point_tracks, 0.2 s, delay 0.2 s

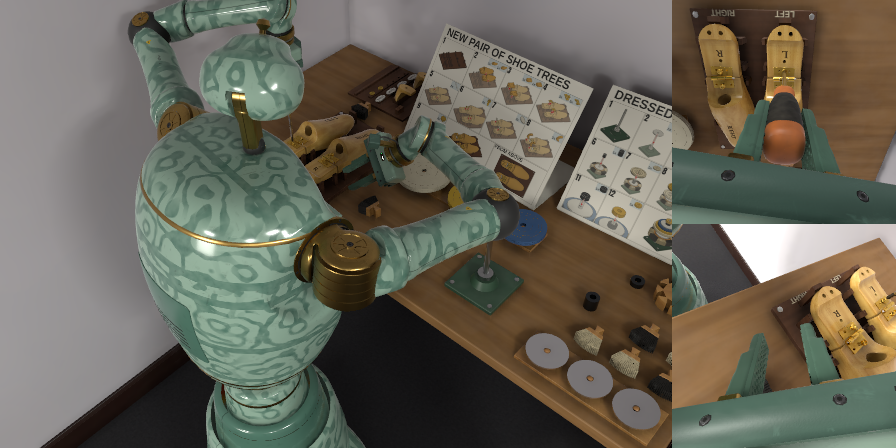R 36 -105 1549, -74 37 57, -30 -93 22, 33. L -118 -322 1603, 5 70 71, -54 -58 61, 29. Base. Camera 1982, -6 -71 -71
0: (392.4, 154.0, 1.481)
1: (354.5, 187.3, 1.543)
2: (347.5, 166.1, 1.555)
10: (279.1, 40.5, 1.518)
11: (279.7, 81.4, 1.618)
12: (290.0, 90.8, 1.588)
base: (0.000, 0.000, 0.000)

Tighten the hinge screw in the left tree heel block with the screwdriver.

0: (392.3, 154.0, 1.481)
1: (354.4, 187.2, 1.543)
2: (347.4, 166.1, 1.555)
10: (279.3, 42.1, 1.521)
11: (277.5, 86.5, 1.611)
12: (293.1, 88.3, 1.602)
